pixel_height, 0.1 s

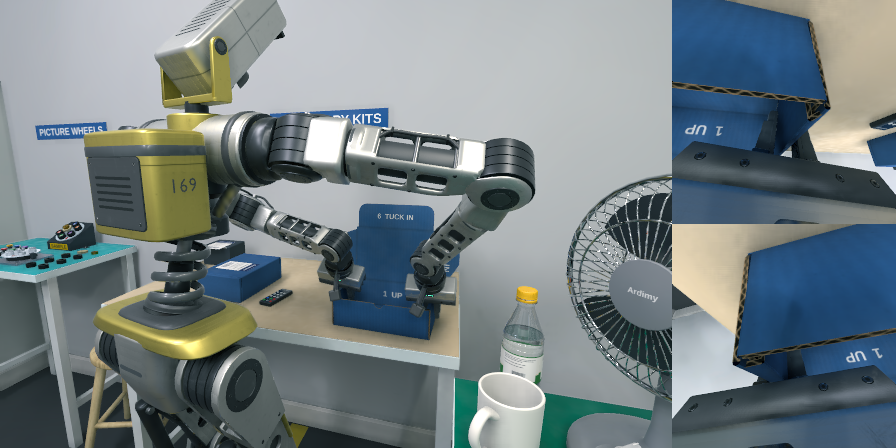R 235 389 856, 21 82 53, -94 2 35, 9. L 22 376 936, 12 81 57, -92 -12 37, 19. Base. Camera 415, 0 19 98, 100 1 0

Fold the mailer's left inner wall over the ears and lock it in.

R433313022500501497497 L341297029501498504509 B500500500
